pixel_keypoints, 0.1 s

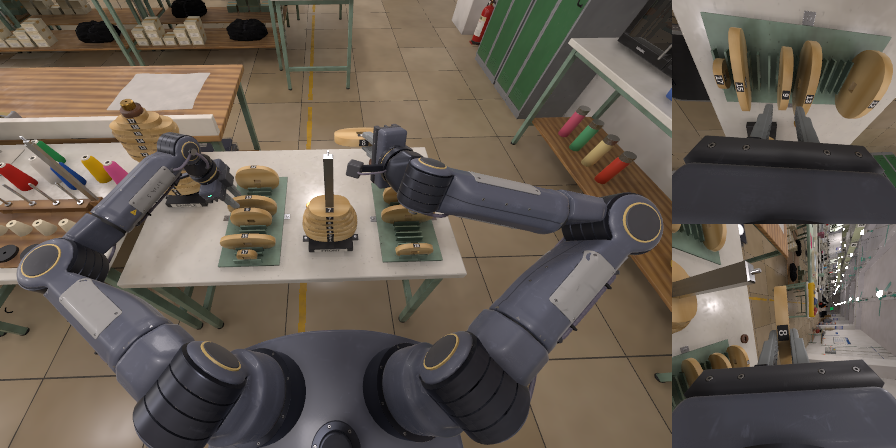R 72 -183 587, -29 -55 78, -2 -81 -58, 16. L -305 -76 800, 25 43 87, -6 -89 46, 32. Base. Camera 788, 0 -56 -83

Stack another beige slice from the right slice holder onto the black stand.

R540427498517387470518375482 L373427548399456537396475532 B500500500
